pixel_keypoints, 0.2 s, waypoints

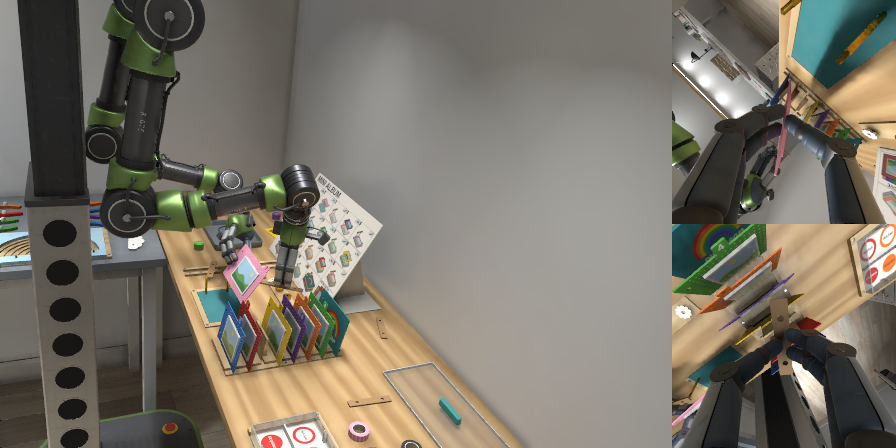R -120 128 1299, -20 97 16, -3 15 -99, 2, tips 0 -10 145, 12 9 147, -12 9 147. L -269 94 1504, -2 74 -67, 62 53 57, 0, tips 0 8 145, 12 -6 146, -12 -7 146. Base. Camera 1629, 12 -91 -39

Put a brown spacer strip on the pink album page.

R428492507421565508420568514t500510495i500491496m500491496 L405506508397556503393548503t500492496i500507497m500509497 B500500500
